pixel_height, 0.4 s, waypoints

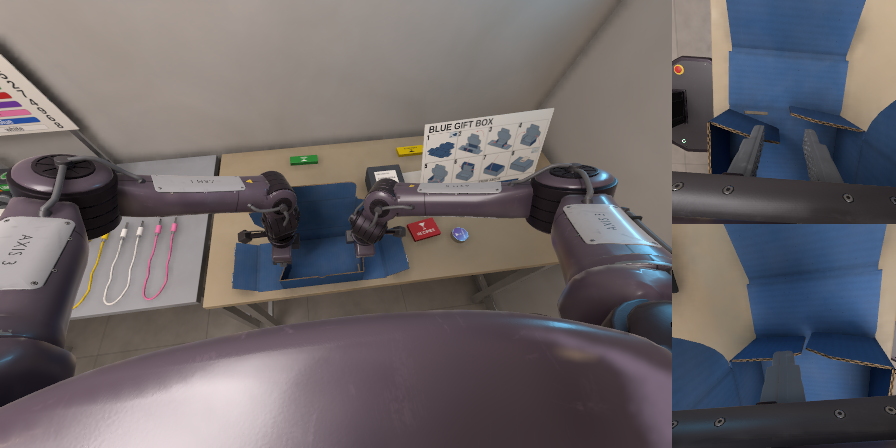R 69 698 335, -2 96 27, 10 27 -96, 0. L -154 695 290, -14 99 0, -10 -2 99, 40. Base. Camera 774, 0 87 50, 100 0 0

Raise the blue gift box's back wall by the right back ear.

R359242076499500500500 L283256070501500500501 B500500500
